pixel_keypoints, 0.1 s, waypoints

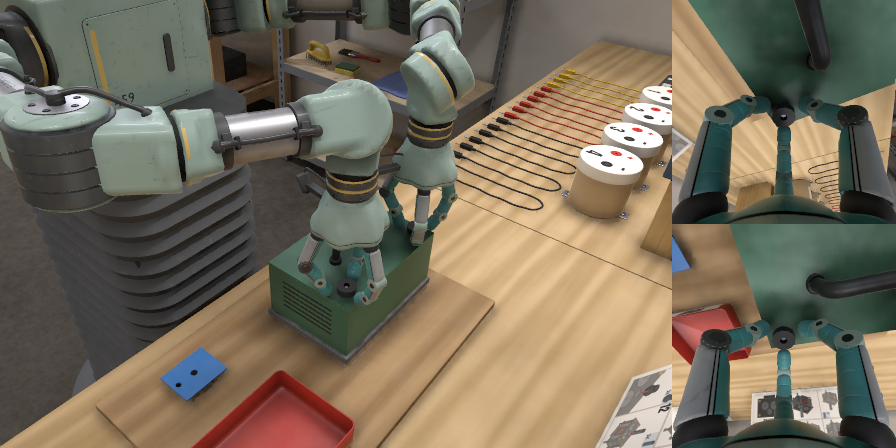R 14 80 718, -2 80 60, 98 -9 15, 38, tips 0 -27 147, 23 13 147, -23 13 147. L 122 3 827, -2 80 60, -82 -36 45, 37, tips 0 27 146, 23 -13 146, -23 -13 146. Base. Camera 632, 2 -80 -60

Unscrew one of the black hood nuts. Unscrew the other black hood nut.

R513478499492591500527585499t500506500i496498500m504498500 L588399500564493497593510502t500495500i497502500m503502500 B500501500
